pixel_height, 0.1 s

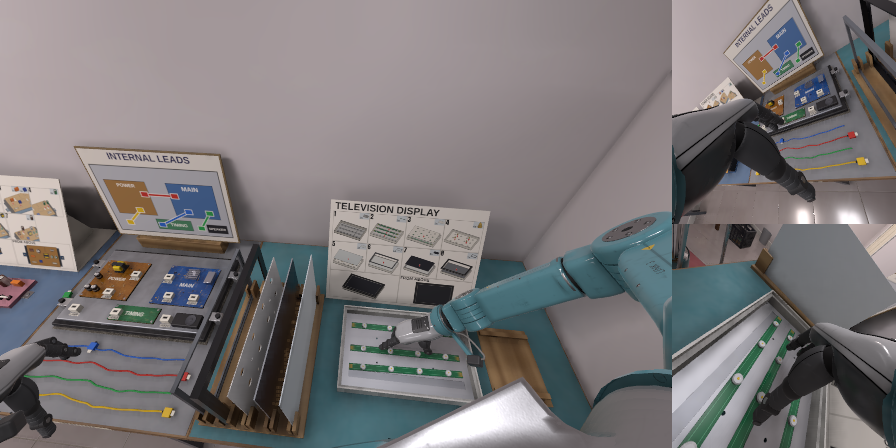R 176 718 275, 0 100 0, -99 0 11, 71, tips 16 -12 123, 16 106 124, 6 43 74. L -448 504 132, 0 100 0, 35 0 -94, 96, tips 15 12 123, 21 -106 124, 4 -106 125. Base. Head -20 45. Camera 750, 0 70 71, 100 0 0

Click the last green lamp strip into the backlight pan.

R405348032500500500499t500500500i499500500m500500499 L059387246 B500500500
